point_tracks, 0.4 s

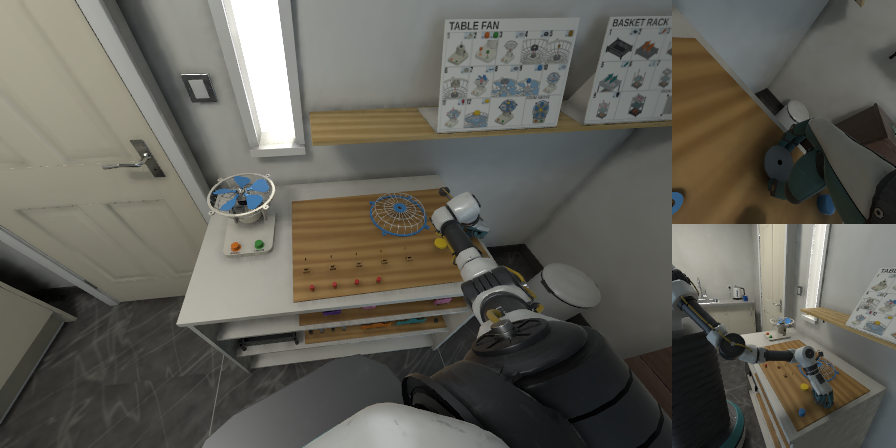R 463 43 879, 0 67 74, 93 -27 25, 47, tips 15 15 124, 24 77 126, 7 78 126, -10 40 66, -21 39 59. Base. Head -26 47. Camera 705, 0 -67 -74
0: (476.3, 211.5, 0.789)
1: (454.4, 237.3, 0.870)
2: (469.2, 232.1, 0.887)
3: (0.015, 0.015, 0.124)
4: (0.024, 0.077, 0.126)
5: (0.007, 0.078, 0.126)
6: (-0.010, 0.040, 0.066)
7: (-0.021, 0.039, 0.059)
base: (0.000, 0.000, 0.000)
head: (-0.455, 0.822)

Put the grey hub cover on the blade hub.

0: (476.2, 211.5, 0.790)
1: (456.3, 236.7, 0.872)
2: (467.4, 232.7, 0.885)
3: (0.016, 0.025, 0.123)
4: (0.023, 0.073, 0.125)
5: (0.006, 0.072, 0.124)
6: (-0.010, 0.040, 0.063)
7: (-0.021, 0.039, 0.057)
